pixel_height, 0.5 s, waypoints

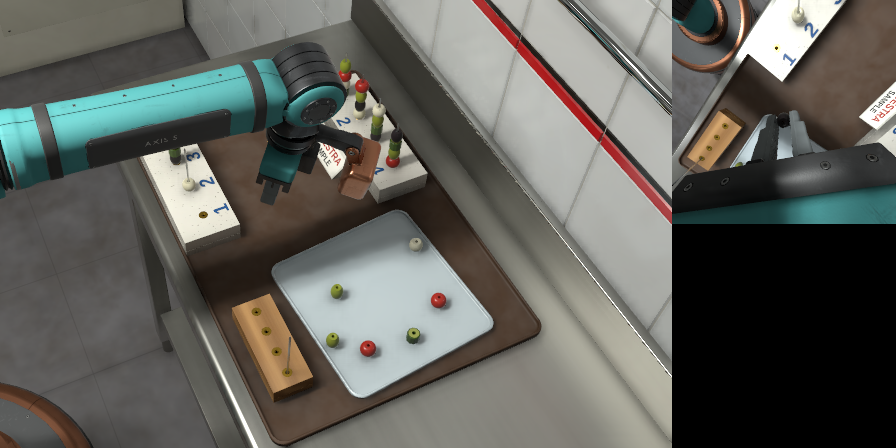R -42 991 823, -20 98 4, 20 0 98, 16. Camera 1132, 4 79 61, 100 -5 0

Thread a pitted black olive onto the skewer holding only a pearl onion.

R200139166500467501498
